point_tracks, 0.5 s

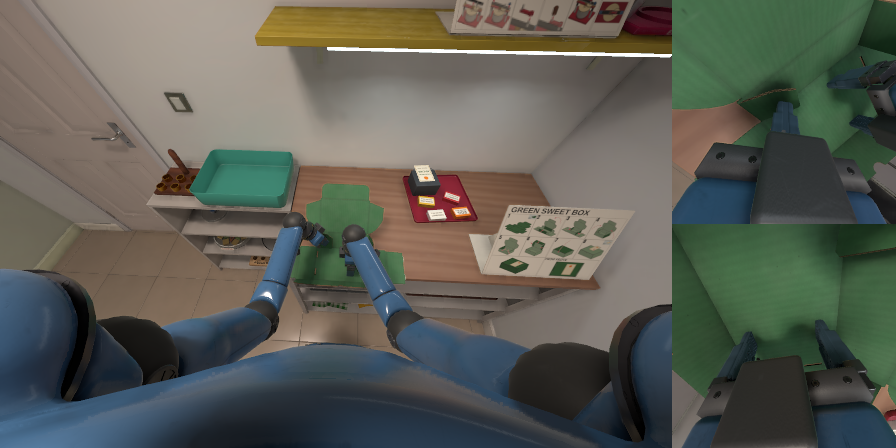R 59 162 925, 0 55 83, 6 -83 55, 85. L -47 77 940, 42 36 84, 63 55 -55, 0. Base. Camera 1735, 0 -55 -83
0: (351.0, 248.8, 0.826)
1: (349.1, 274.3, 0.896)
2: (349.7, 250.6, 0.955)
10: (309.1, 231.9, 0.840)
11: (325.2, 242.7, 0.934)
12: (322.4, 239.8, 0.945)
base: (0.000, 0.000, 0.000)

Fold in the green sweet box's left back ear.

0: (350.8, 249.9, 0.832)
1: (348.9, 275.0, 0.903)
2: (349.6, 251.5, 0.961)
10: (299.7, 225.2, 0.783)
11: (318.8, 237.0, 0.876)
12: (315.8, 234.0, 0.888)
